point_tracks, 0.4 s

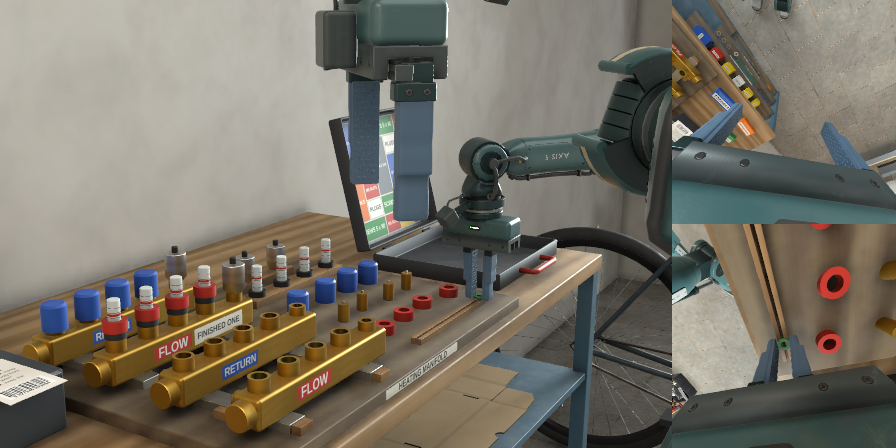R 225 104 1436, 1 97 24, -84 -12 53, 17. L 33 -28 617, 0 97 24, 20 23 -95, 110. Base. Camera 480, 0 -97 -24
0: (480.5, 215.1, 1.408)
1: (489.1, 291.5, 1.426)
2: (467.4, 287.7, 1.446)
10: (386.6, -1.8, 0.589)
11: (411.9, 201.5, 0.555)
12: (362.0, 165.0, 0.679)
base: (0.000, 0.000, 0.000)

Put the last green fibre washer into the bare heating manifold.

0: (464.5, 193.6, 1.355)
1: (472.6, 273.0, 1.374)
2: (452.1, 269.6, 1.392)
10: (386.6, -1.8, 0.589)
11: (411.9, 201.6, 0.555)
12: (362.0, 165.0, 0.679)
